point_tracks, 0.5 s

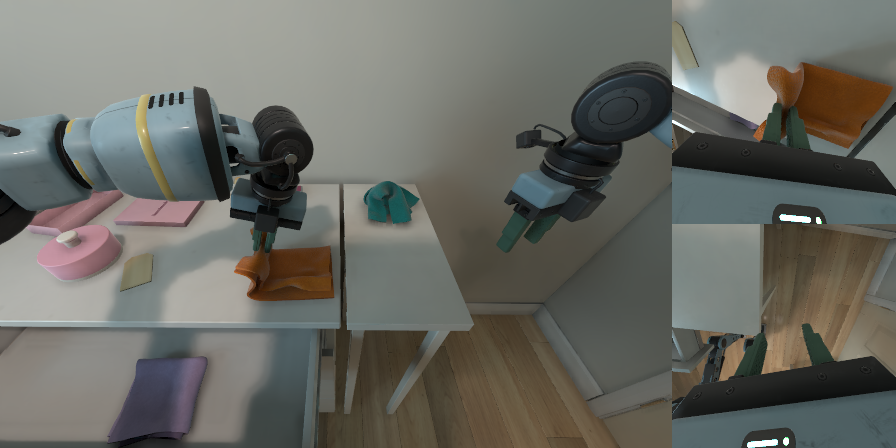R 302 25 403, -1 74 67, 94 -22 25, 50. L -137 37 459, -31 71 63, 95 19 25, 9. Base. Head 0 42. Camera 1242, 0 -74 -67
0: (565.8, 173.9, 0.322)
1: (502.6, 243.1, 0.394)
2: (535.0, 233.1, 0.412)
10: (271.2, 192.3, 0.383)
11: (269.6, 244.4, 0.463)
12: (253.7, 241.7, 0.455)
base: (0.000, 0.000, 0.000)
head: (-0.001, 0.734)

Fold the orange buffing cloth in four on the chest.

0: (566.2, 173.4, 0.322)
1: (502.8, 242.7, 0.394)
2: (535.2, 232.7, 0.411)
10: (310.6, 199.0, 0.394)
11: (291.6, 246.9, 0.469)
12: (279.1, 243.4, 0.460)
